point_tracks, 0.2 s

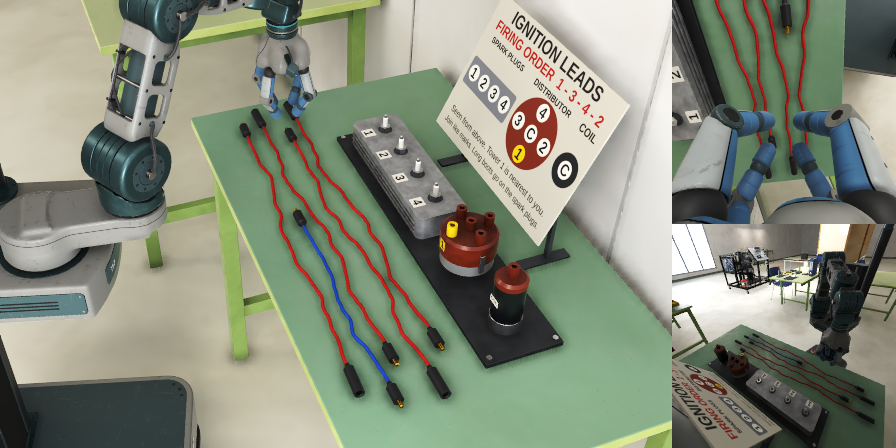R -101 -238 1844, -1 76 65, -85 -35 40, 36, tips 0 -27 158, 28 0 158, 0 28 158, -28 0 158. Base. Camera 1204, 0 -76 -65
0: (282.0, 49.8, 1.766)
1: (295.6, 107.3, 1.832)
2: (272.3, 98.8, 1.855)
3: (0.000, -0.027, 0.158)
4: (0.028, 0.000, 0.158)
5: (0.000, 0.028, 0.158)
6: (-0.028, 0.000, 0.158)
base: (0.000, 0.000, 0.000)

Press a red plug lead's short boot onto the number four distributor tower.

0: (287.5, 53.9, 1.816)
1: (301.2, 109.0, 1.885)
2: (277.3, 101.6, 1.905)
